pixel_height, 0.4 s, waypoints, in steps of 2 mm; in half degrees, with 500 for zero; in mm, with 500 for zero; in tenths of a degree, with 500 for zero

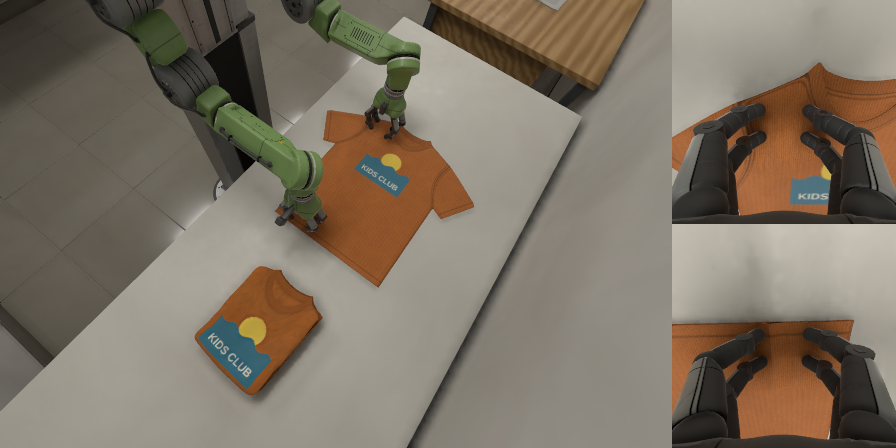R -27 806 333, 1 100 0, -80 0 60, 41, tips 18 -28 147, 18 29 146, -18 29 146, -18 -29 147. L 212 806 655, 1 100 0, 80 -1 -60, 40, tips 18 28 146, 18 -29 146, -18 -29 146, -18 29 147. Base. Camera 1622, 7 93 36, 100 -8 0

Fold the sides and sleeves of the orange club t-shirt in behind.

R303217407500500500487t500508500i500494500m500494500r500508500 L381127407500500500485t500492500i500508500m500506500r500492500 B500500500
